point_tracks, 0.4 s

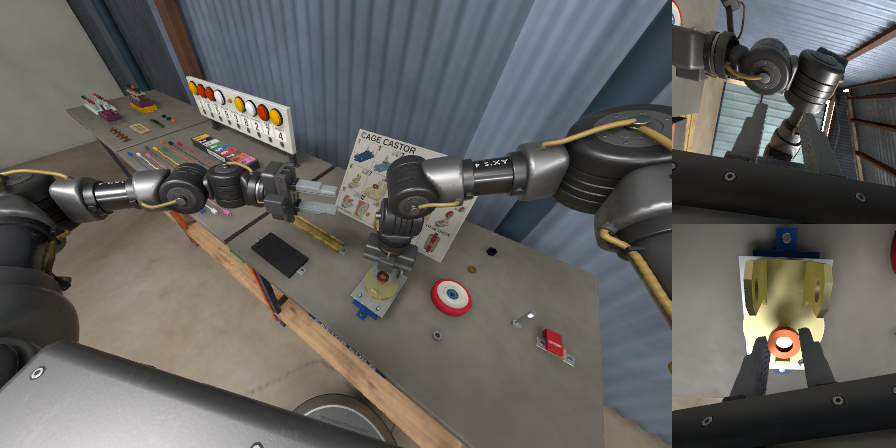R 124 131 582, 0 70 72, 92 28 -27, 30. L -10 -44 420, 97 17 -16, 0 -69 -72, 34. Base. Camera 595, 0 -70 -72
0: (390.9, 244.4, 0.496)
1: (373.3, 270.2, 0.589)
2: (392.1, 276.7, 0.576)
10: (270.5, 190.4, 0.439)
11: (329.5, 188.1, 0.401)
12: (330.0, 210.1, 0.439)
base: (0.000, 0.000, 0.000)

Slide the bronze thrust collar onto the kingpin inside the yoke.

0: (390.8, 245.3, 0.497)
1: (374.1, 270.8, 0.590)
2: (391.1, 276.8, 0.578)
